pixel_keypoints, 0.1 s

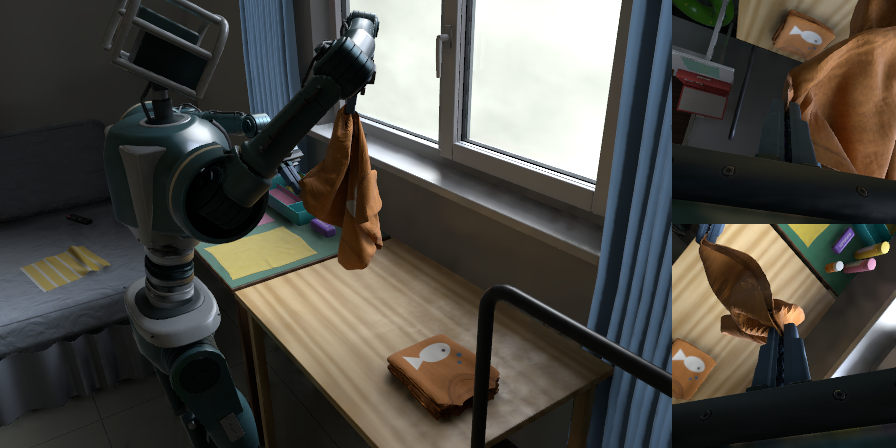R 35 -280 1436, -10 68 72, 3 -72 69, 3. L -93 -89 1493, 54 79 -28, 74 -30 60, 3. Base. Camera 1674, -5 -90 -42

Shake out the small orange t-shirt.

R520260502515326506516321502 L435383490463438496458440498 B500500500
